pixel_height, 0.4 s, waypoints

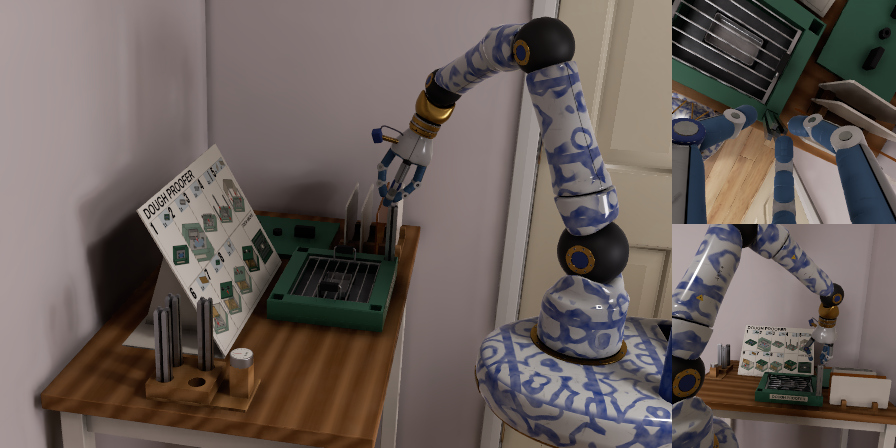R 135 575 1647, -37 93 6, 17 1 98, 26, tips 0 -36 146, 12 7 147, -11 7 146. Base. Camera 767, 1 36 93, 100 -4 0

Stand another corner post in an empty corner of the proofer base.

R351190236500500500501t500500500i500500500m500500500 B500500500
